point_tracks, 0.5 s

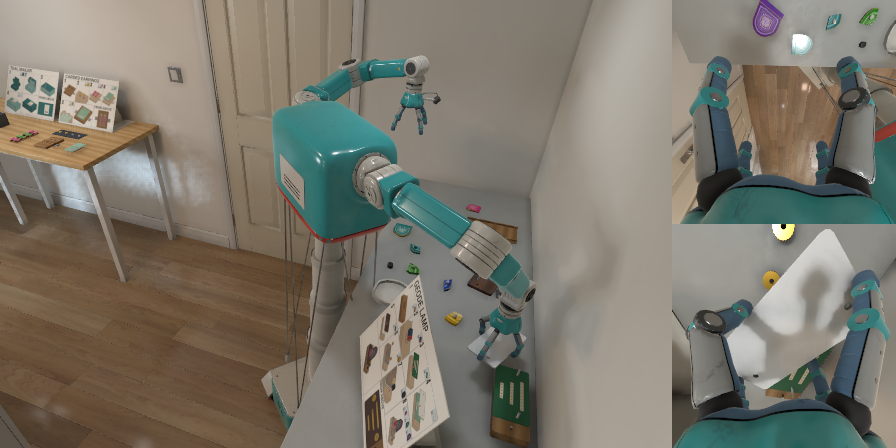R 460 337 1228, -2 81 58, 65 45 -61, 86, tips 0 -51 123, 84 0 117, 0 49 123, -89 0 114. L 278 -376 1635, -2 82 57, 45 52 -73, 126, tips 0 73 123, 73 0 123, 0 -73 123, -73 0 123. Base. Camera 1058, 2 -82 -57
0: (507.5, 312.1, 1.159)
1: (480.7, 330.1, 1.261)
2: (513.6, 353.3, 1.196)
3: (0.000, -0.051, 0.123)
4: (0.084, 0.000, 0.117)
5: (0.000, 0.049, 0.123)
6: (-0.089, 0.000, 0.114)
10: (412.4, 92.3, 1.567)
11: (419.9, 130.8, 1.582)
12: (397.8, 117.3, 1.689)
13: (0.000, 0.073, 0.123)
14: (0.073, 0.000, 0.123)
15: (0.000, -0.073, 0.123)
16: (-0.073, 0.000, 0.123)
base: (0.000, 0.000, 0.000)

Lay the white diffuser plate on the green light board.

0: (526.9, 339.3, 1.060)
1: (496.1, 363.3, 1.144)
2: (532.7, 377.0, 1.112)
3: (0.000, -0.046, 0.123)
4: (0.083, 0.000, 0.118)
5: (0.000, 0.043, 0.123)
6: (-0.085, 0.000, 0.117)
10: (412.3, 92.3, 1.567)
11: (419.8, 130.8, 1.582)
12: (397.7, 117.3, 1.688)
base: (0.000, 0.000, 0.001)
